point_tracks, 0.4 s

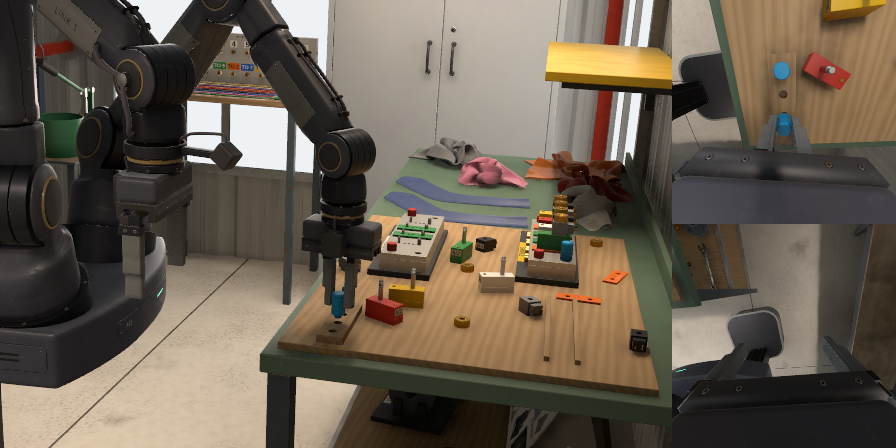R -207 54 1104, -4 96 27, -22 26 -94, 110. L 5 112 1450, -4 96 27, 94 13 -32, 20. Base. Camera 562, 4 -96 -27
0: (154.8, 167.9, 1.071)
1: (176.9, 253.1, 1.165)
2: (132.6, 287.6, 1.043)
10: (341.7, 220.5, 1.417)
11: (350.5, 298.7, 1.444)
12: (326.0, 294.6, 1.456)
base: (0.000, 0.000, 0.000)

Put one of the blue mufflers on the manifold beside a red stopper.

0: (154.8, 167.8, 1.071)
1: (176.8, 253.1, 1.165)
2: (132.6, 287.6, 1.043)
10: (357.4, 187.4, 1.446)
11: (364.3, 263.8, 1.476)
12: (342.9, 261.8, 1.482)
